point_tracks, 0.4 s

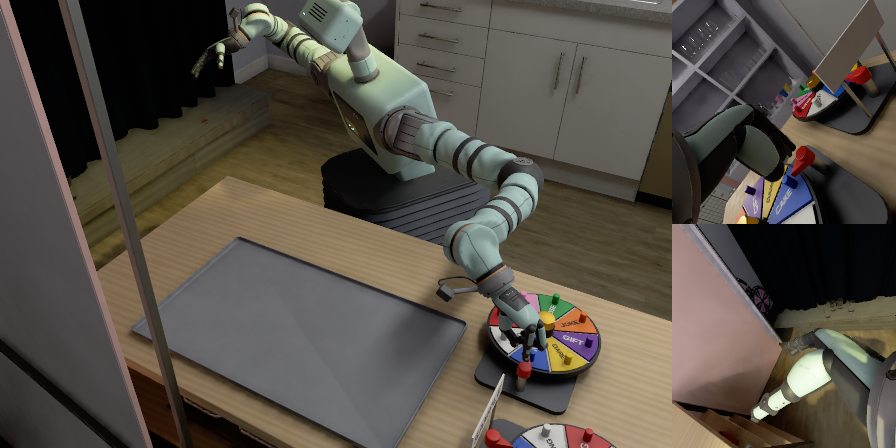R -355 -424 1725, -26 85 -45, -83 4 55, 81, tips 13 -10 103, 18 89 104, 3 90 105. L 313 216 1031, 22 91 35, -60 -16 78, 0, tips 18 -37 68, 15 -40 104, 5 -36 63. Base. Camera 881, -2 -81 -59
0: (220.9, 37.3, 1.779)
1: (219.4, 65.5, 1.697)
2: (193.2, 71.9, 1.753)
3: (0.013, -0.010, 0.103)
4: (0.018, 0.089, 0.104)
5: (0.003, 0.090, 0.105)
10: (516.4, 291.0, 0.988)
11: (520.2, 352.5, 1.039)
12: (530.4, 356.4, 1.023)
13: (0.018, -0.037, 0.068)
14: (0.015, -0.040, 0.104)
15: (0.005, -0.036, 0.063)
base: (0.000, 0.000, 0.000)

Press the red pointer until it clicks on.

0: (220.7, 37.4, 1.779)
1: (219.2, 65.6, 1.697)
2: (193.0, 72.0, 1.752)
10: (515.1, 297.4, 0.997)
11: (518.9, 358.1, 1.047)
12: (529.0, 362.1, 1.031)
14: (0.014, -0.041, 0.105)
